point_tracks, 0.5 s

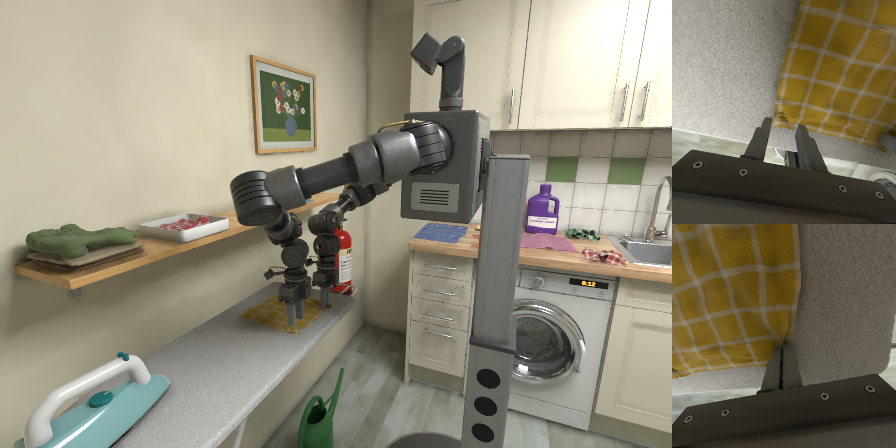R -40 280 1245, -5 99 12, 44 -9 89, 2. L -122 285 1072, -3 97 25, 45 -21 87, 34. Base. Camera 1451, -1 -97 -23
0: (325.0, 269.3, 1.230)
1: (322.1, 303.5, 1.235)
2: (325.0, 301.7, 1.255)
10: (294.6, 280.4, 1.043)
11: (299.4, 313.4, 1.096)
12: (289.7, 321.2, 1.049)
base: (0.000, 0.000, 0.000)

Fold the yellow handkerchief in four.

0: (325.1, 269.3, 1.231)
1: (322.3, 303.4, 1.236)
2: (324.9, 301.8, 1.254)
10: (294.1, 283.6, 1.047)
11: (298.9, 316.3, 1.100)
12: (289.2, 324.3, 1.053)
